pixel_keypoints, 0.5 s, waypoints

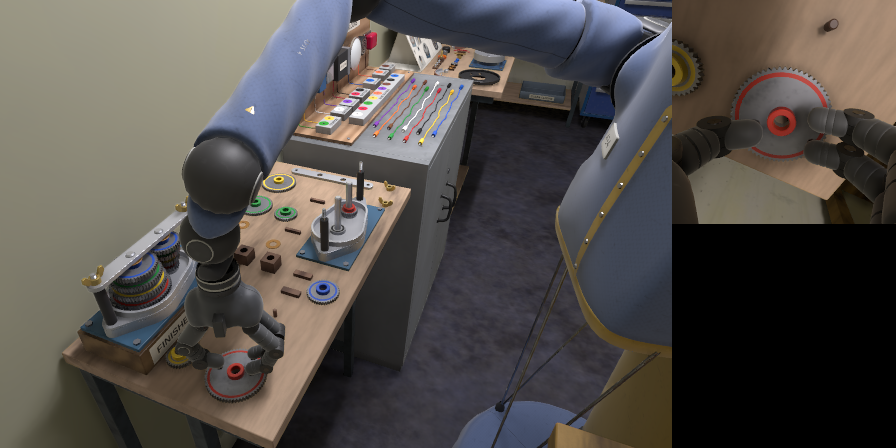R -163 228 757, 0 81 58, 100 -3 4, 35, tips 0 -29 159, 15 28 160, -15 28 160. Base. Camera 656, 0 -81 -58

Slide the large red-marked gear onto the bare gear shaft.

R389642514387718513412716513t500506500i500494500m500494500 B500500500
